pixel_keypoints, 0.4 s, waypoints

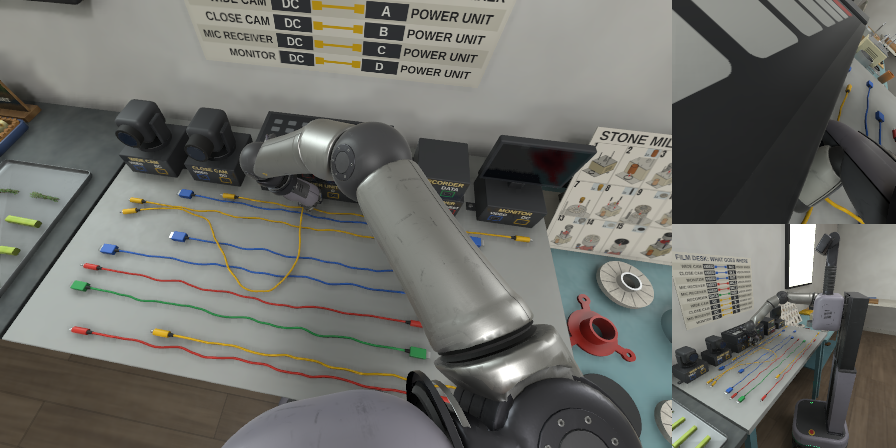R -77 -54 745, -17 30 94, 97 24 9, 1, tips 13 29 89, 15 48 92, 5 38 53, -9 36 47. Base. Head -10 59. Camera 623, 0 -52 -86

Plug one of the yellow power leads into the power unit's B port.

R471427512464457511469459510t504521486i505478482m500500500r500500500 B500500500
